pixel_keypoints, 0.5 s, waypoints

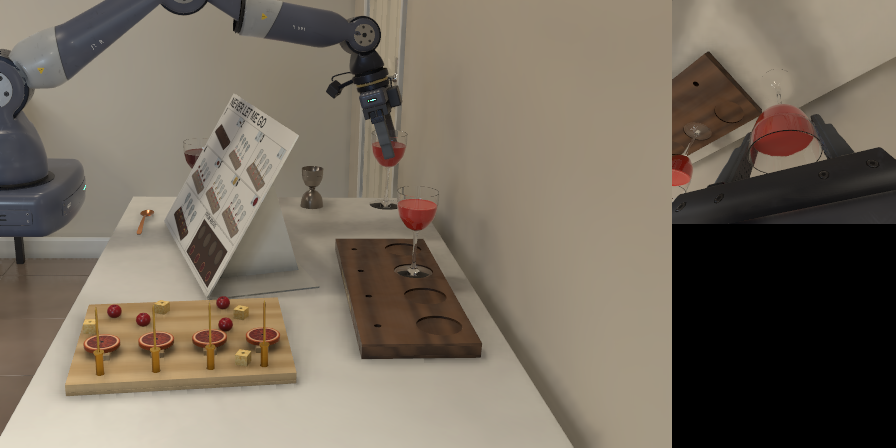R 106 -149 1593, 28 92 26, 17 -31 94, 68. Base. Camera 1348, 3 -95 -31

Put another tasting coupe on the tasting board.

R550311437562413437571399431 B500500500
